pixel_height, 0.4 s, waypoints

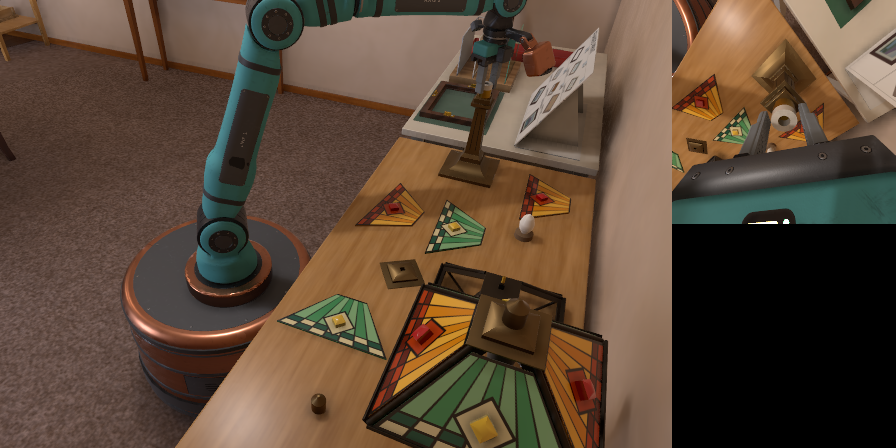R 404 549 1287, 0 100 0, 80 0 59, 41. Base. Camera 809, 1 62 78, 100 -1 0

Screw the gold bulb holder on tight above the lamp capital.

R485085260500409500500 B500500500
